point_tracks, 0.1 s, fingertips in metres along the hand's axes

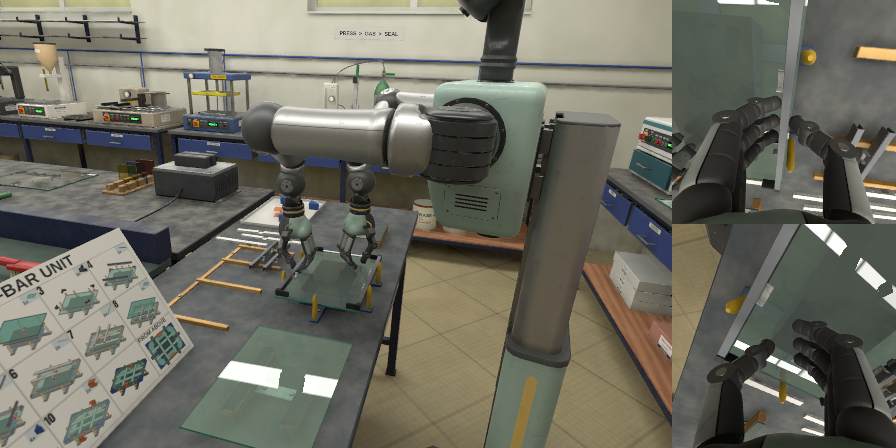R 62 102 1212, -3 93 36, -92 11 -37, 20, tips 0 -20 145, 23 18 147, 0 18 147, -23 18 147. L -106 112 1178, 5 94 33, -96 -4 26, 9, tips 0 15 144, 23 -12 146, 0 -12 146, -23 -12 146. Base. Camera 1456, 3 -93 -36
0: (358.4, 219.5, 1.169)
1: (362.6, 257.3, 1.220)
2: (350.1, 259.3, 1.205)
3 thumb: (0.000, -0.020, 0.145)
4 index: (0.023, 0.018, 0.147)
5 middle: (0.000, 0.018, 0.147)
6 ring: (-0.023, 0.018, 0.147)
10: (293.8, 222.6, 1.138)
11: (292.4, 262.4, 1.182)
12: (302.1, 263.1, 1.174)
13 thumb: (0.000, 0.015, 0.144)
14 index: (0.023, -0.012, 0.146)
15 middle: (0.000, -0.012, 0.146)
16 ring: (-0.023, -0.012, 0.146)
base: (0.000, 0.000, 0.000)

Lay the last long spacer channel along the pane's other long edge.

0: (358.4, 219.2, 1.169)
1: (362.7, 256.9, 1.220)
2: (350.0, 259.0, 1.204)
3 thumb: (0.000, -0.020, 0.144)
4 index: (0.023, 0.018, 0.146)
5 middle: (0.000, 0.019, 0.147)
10: (293.6, 220.5, 1.135)
11: (291.3, 260.4, 1.179)
12: (302.9, 261.2, 1.170)
13 thumb: (0.000, 0.017, 0.144)
14 index: (0.023, -0.015, 0.147)
15 middle: (0.000, -0.015, 0.146)
16 ring: (-0.023, -0.015, 0.146)
